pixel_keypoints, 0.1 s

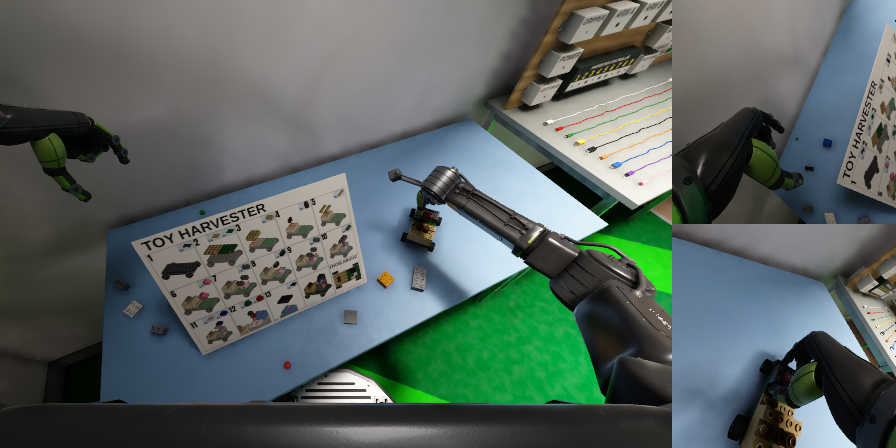R 246 -45 781, -2 60 80, 41 -72 56, 19, tips 14 22 124, 15 68 125, 6 45 63, -10 43 56, -22 41 51. L -374 -81 431, 1 59 80, -24 78 -57, 48, tips 15 -3 124, 15 -89 125, 6 -44 74, -10 -40 66, -21 -39 59. Base. Head 0 54. Camera 1417, 0 -59 -81

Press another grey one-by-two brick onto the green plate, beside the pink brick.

R598423471583479470587461479t501493500i500509500m500499507r500500504l500499504 L226363626271464617292435585t500487500i500513500m500500500r500500500l500500500 B500500500
